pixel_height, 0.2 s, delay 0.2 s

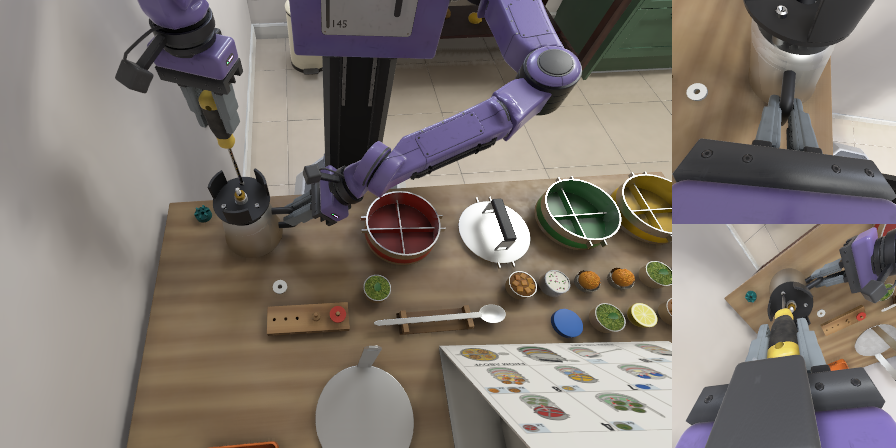R -171 384 400, 0 100 0, 96 0 -29, 33. L -81 613 373, -77 64 -4, -6 0 100, 14. Base. Camera 674, 1 87 50, 100 -1 0

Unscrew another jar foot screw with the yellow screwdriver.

R217116292500623500467 L291214061500500500486
